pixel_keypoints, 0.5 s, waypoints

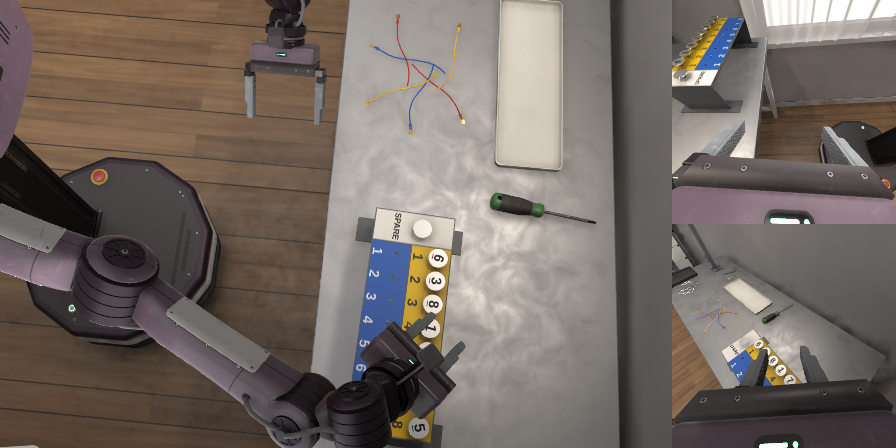R 144 153 956, 56 -33 76, 69 69 -21, 45. L -91 -194 1232, -5 92 40, -98 -13 17, 110. Camera 1277, 0 -29 -96

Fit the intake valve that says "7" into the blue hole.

R554739604 L453275577419364574485375575
